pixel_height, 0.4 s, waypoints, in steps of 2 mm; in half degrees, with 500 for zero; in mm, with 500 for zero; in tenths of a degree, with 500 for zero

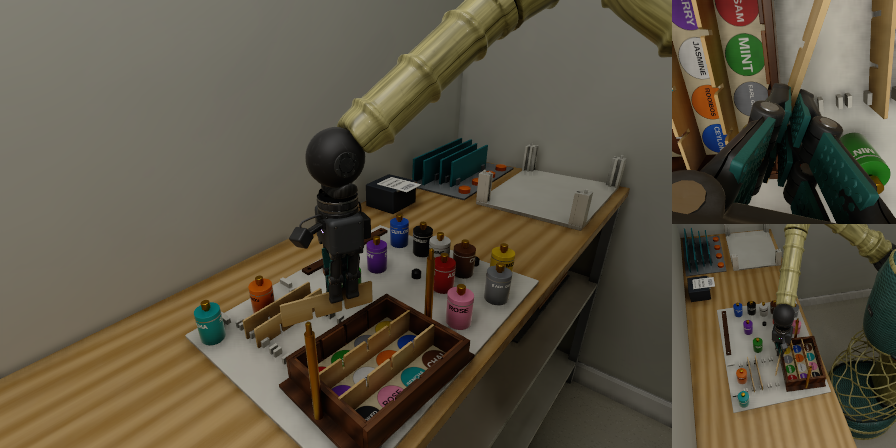R -14 404 569, -1 100 0, -35 0 94, 3. Base. Camera 1390, -3 44 90, 100 6 0

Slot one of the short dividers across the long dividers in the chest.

R367291497500553500497 B500500500
